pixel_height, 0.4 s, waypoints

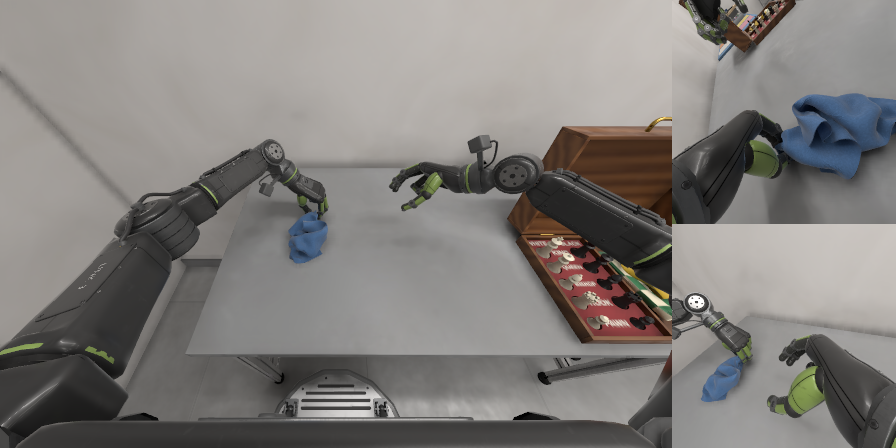R 158 366 411, -71 70 -11, -16 0 99, 56, tips 15 11 124, 24 82 125, 6 83 125, -10 40 66, -21 39 59. L -71 509 480, -1 100 0, -100 -1 9, 0, tips 16 -44 122, 23 -57 125, 6 -55 124, -10 -43 56, -22 -42 51. Base. Head 0 49. Camera 530, 0 75 66, 100 0 0

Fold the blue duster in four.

R400195164500500500501t500500500i500500500m500499500r500500500l500500500 L309208051500500500500t502483492i498513495m499509496r500500500l500500500 B500500500
